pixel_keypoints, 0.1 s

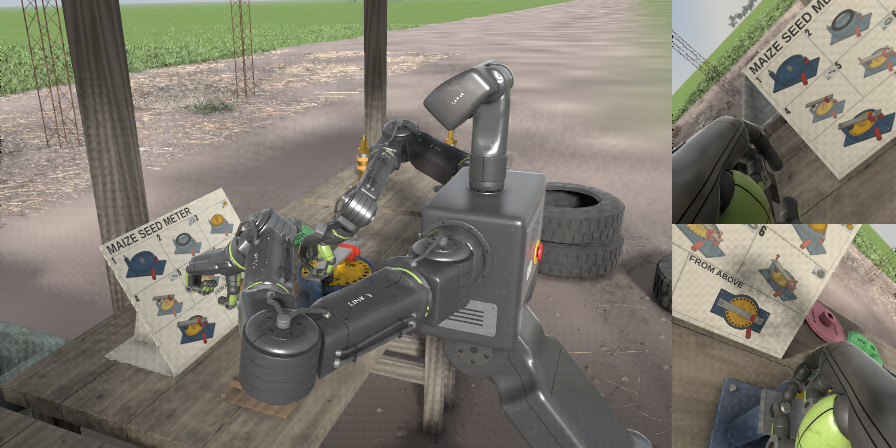R -48 118 1444, -5 92 40, -74 -30 60, 5, tips 17 32 106, 18 60 108, 7 45 63, -10 42 56, -22 42 51. L -227 141 1109, -22 88 43, 84 40 -38, 15, tips 17 -26 106, 17 -69 108, 6 -43 74, -10 -40 66, -22 -39 60. Base. Camera 714, -2 -94 -35

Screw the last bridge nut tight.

R479505498481576500478571500t501510495i502490494m500499501r500499501l501500500 L385529500384621499367606501t500500500i500500500m500500500r500499499l500500500 B500500500
